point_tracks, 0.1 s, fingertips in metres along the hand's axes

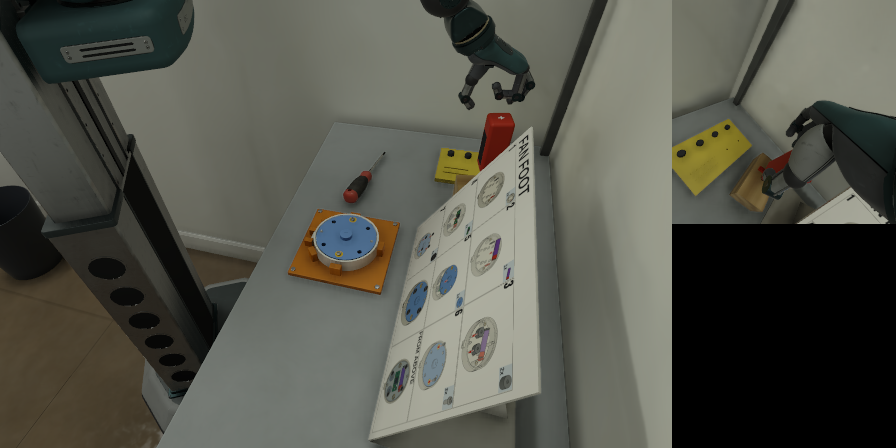R 283 -216 760, 6 64 76, 100 2 -9, 36, tips 15 9 118, 16 77 109, 6 43 75. Base. Camera 632, -5 -70 -71
0: (508.4, 39.2, 0.668)
1: (475.3, 104.1, 0.763)
2: (507.3, 103.8, 0.758)
3 thumb: (0.015, 0.009, 0.118)
4 index: (0.016, 0.077, 0.109)
5 middle: (0.006, 0.043, 0.075)
base: (0.000, 0.000, 0.000)

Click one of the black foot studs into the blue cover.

0: (491.3, 58.4, 0.734)
1: (466.6, 117.3, 0.825)
2: (488.7, 115.9, 0.824)
3 thumb: (0.017, 0.020, 0.106)
4 index: (0.017, 0.067, 0.108)
